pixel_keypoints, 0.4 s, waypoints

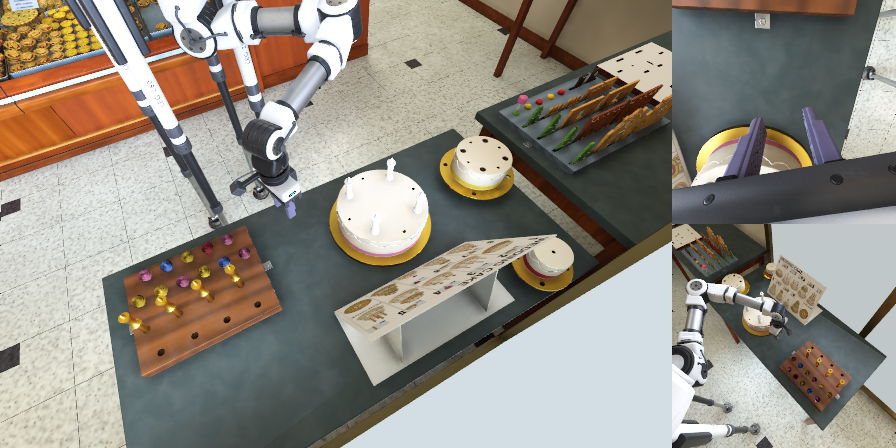R -127 -41 814, 4 53 85, -69 -60 41, 40. Base. Camera 825, -3 -54 -84

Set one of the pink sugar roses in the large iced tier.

R391498560412546553399524552 B500500500
